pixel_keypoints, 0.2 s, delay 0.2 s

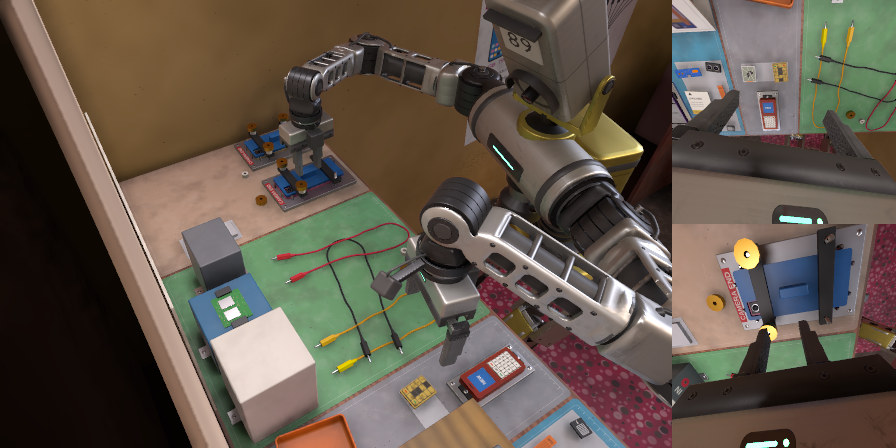R -64 -134 1119, -1 70 71, 82 -40 40, 38. L 130 134 677, 1 70 71, -28 -68 67, 110. Base. Camera 794, -1 -70 -71

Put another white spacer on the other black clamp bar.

R503374454494450454513432460 L605559500 B500500500
